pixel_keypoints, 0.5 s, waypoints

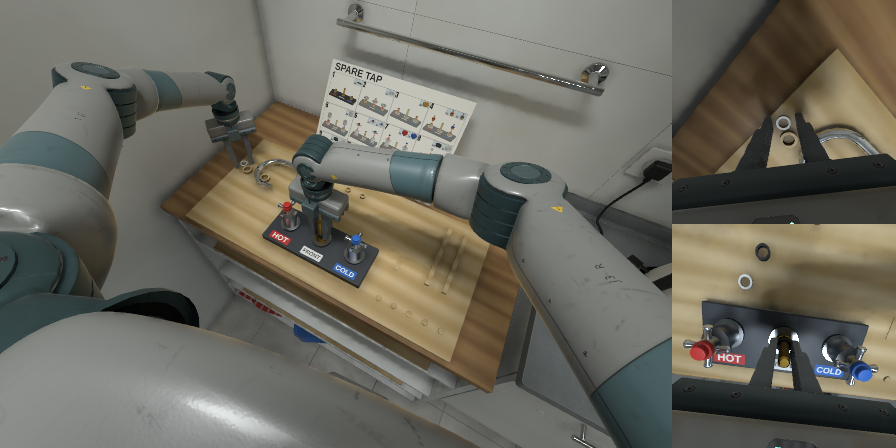R -39 19 793, 0 55 83, 87 42 -27, 22. L -300 -203 992, 0 55 84, 92 -32 21, 38. Base. Head 24 56. Camera 741, 0 -55 -84

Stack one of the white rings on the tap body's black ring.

R482470505479508503489515507 L397362500412404497403407503 B500500500
